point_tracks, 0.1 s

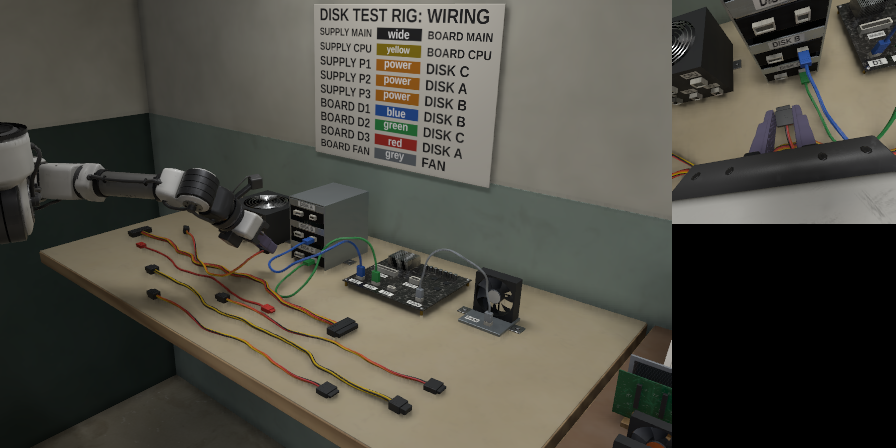R -148 45 1274, 47 48 74, 75 23 -62, 24. Base. Camera 549, 0 -94 -34
0: (230.8, 216.4, 1.185)
1: (257.8, 241.6, 1.287)
2: (271.8, 246.8, 1.260)
base: (0.000, 0.000, 0.000)

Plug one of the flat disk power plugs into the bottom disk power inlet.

0: (246.3, 227.7, 1.224)
1: (275.0, 252.4, 1.319)
2: (281.5, 254.9, 1.306)
